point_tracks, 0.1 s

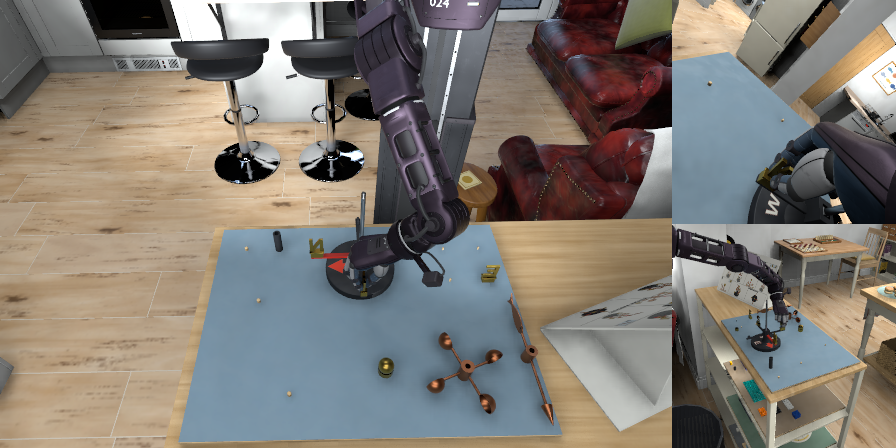R 51 104 749, -5 64 77, -99 -11 3, 0, tips 12 35 104, 21 45 105, 6 47 105, -8 35 47, -18 35 43. Base. Camera 721, -1 -67 -74
0: (371.3, 240.8, 0.657)
1: (369.0, 282.1, 0.749)
2: (357.8, 280.9, 0.749)
3: (0.012, 0.035, 0.104)
4: (0.021, 0.045, 0.105)
5: (0.006, 0.047, 0.105)
6: (-0.008, 0.035, 0.047)
7: (-0.018, 0.035, 0.043)
base: (0.000, 0.000, 0.000)

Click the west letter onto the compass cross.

0: (370.8, 235.6, 0.656)
1: (369.1, 279.2, 0.746)
2: (357.9, 278.0, 0.747)
3: (0.015, 0.051, 0.097)
4: (0.018, 0.036, 0.102)
5: (0.004, 0.039, 0.100)
